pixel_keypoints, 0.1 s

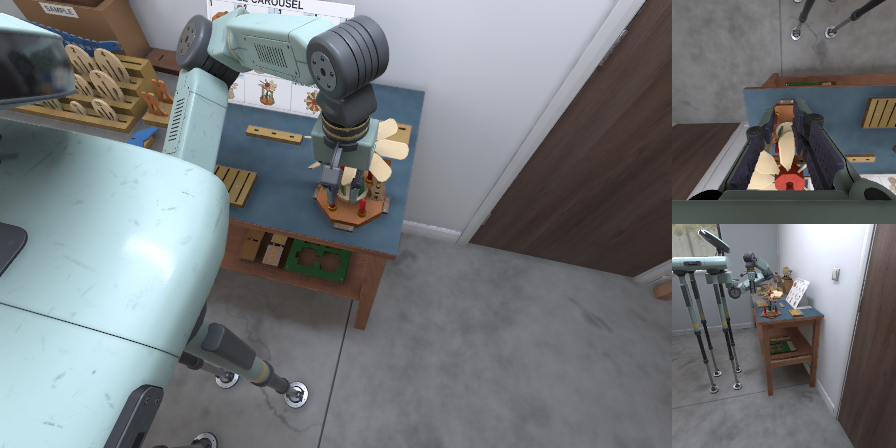R 13 -58 584, 0 51 86, -96 -23 14, 23. Base. Camera 1541, 0 -51 -86

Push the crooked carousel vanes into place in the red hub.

R497363504509446501486433506
